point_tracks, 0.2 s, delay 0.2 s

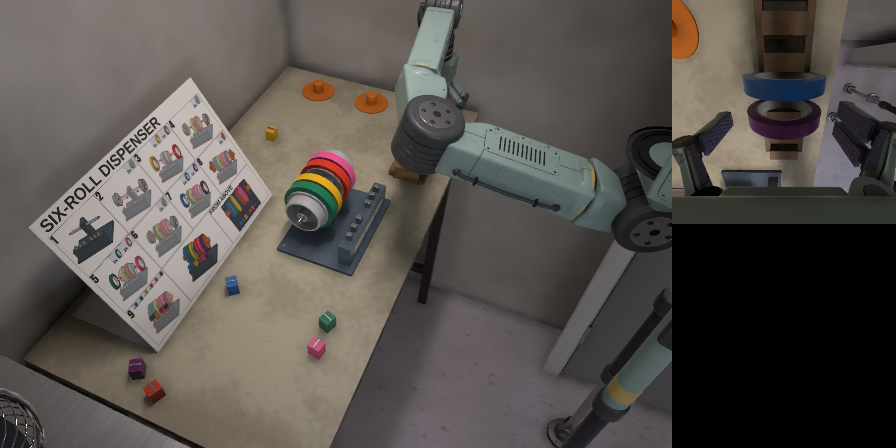R 210 -254 1256, 1 67 75, 91 30 -28, 119. Base. Camera 864, -1 -67 -74
0: (434.1, 64.9, 1.166)
1: (398.7, 104.0, 1.275)
2: (457.2, 118.8, 1.237)
base: (0.000, 0.000, 0.000)

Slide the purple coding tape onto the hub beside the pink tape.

0: (431.7, 79.6, 1.193)
1: (397.2, 117.0, 1.302)
2: (454.5, 131.8, 1.263)
